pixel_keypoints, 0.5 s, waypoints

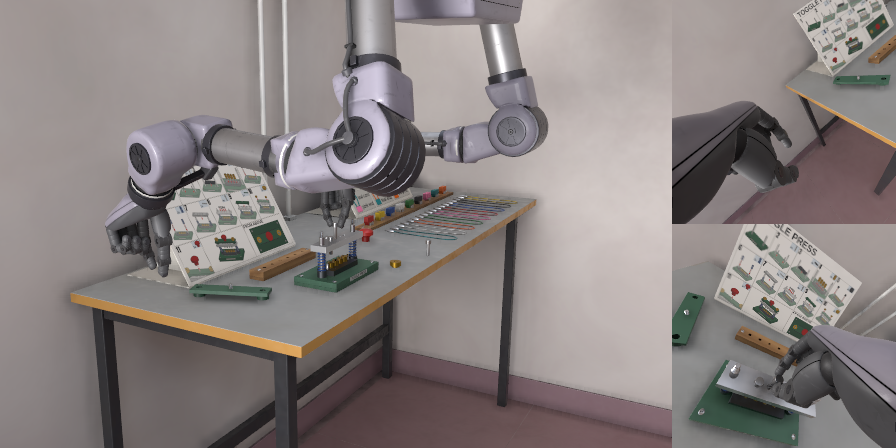R 1 -6 1612, -5 98 17, -76 -15 63, 1, tips 14 35 125, 21 58 125, 5 44 65, -12 42 58, -28 40 52. L -283 64 1111, 10 94 32, 71 16 -68, 15, tips 15 -25 124, 22 -67 126, 5 -44 74, -11 -40 66, -27 -38 59. Base. Camera 496, 0 -97 -23

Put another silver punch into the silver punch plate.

R502433503502511505497510502t502507498i499494497m500500500r500499501l500500500 Lt500500500i500500500m500500500r500500500l500500500
